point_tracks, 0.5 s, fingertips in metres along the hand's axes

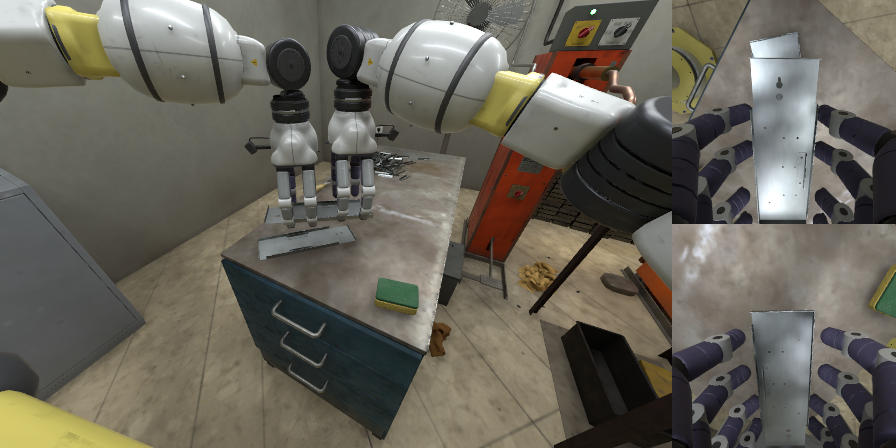R 37 -67 643, 0 82 57, 10 57 -81, 105, tips 29 -66 235, 29 64 235, -29 64 235, -29 -64 235. L -98 -42 644, 1 82 58, -10 -57 81, 85, tips 29 55 234, 29 -56 234, -29 -55 234, -29 56 234. Camera 461, 0 -82 -58
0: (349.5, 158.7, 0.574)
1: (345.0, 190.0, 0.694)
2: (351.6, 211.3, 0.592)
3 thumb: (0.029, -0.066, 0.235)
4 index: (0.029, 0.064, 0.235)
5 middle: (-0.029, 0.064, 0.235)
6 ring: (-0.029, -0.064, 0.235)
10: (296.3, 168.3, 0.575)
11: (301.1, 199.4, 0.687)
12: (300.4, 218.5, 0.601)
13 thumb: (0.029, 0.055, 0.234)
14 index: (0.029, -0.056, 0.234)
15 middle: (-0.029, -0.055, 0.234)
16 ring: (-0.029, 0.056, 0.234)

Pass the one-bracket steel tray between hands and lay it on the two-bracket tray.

0: (349.6, 156.1, 0.570)
1: (344.8, 187.3, 0.694)
2: (352.0, 210.2, 0.584)
3 thumb: (0.029, -0.071, 0.235)
4 index: (0.029, 0.070, 0.234)
5 middle: (-0.029, 0.071, 0.235)
6 ring: (-0.029, -0.071, 0.235)
10: (296.2, 167.9, 0.574)
11: (301.1, 200.2, 0.680)
12: (300.5, 216.6, 0.606)
13 thumb: (0.029, 0.033, 0.230)
14 index: (0.029, -0.023, 0.227)
15 middle: (-0.029, -0.023, 0.227)
16 ring: (-0.029, 0.023, 0.227)
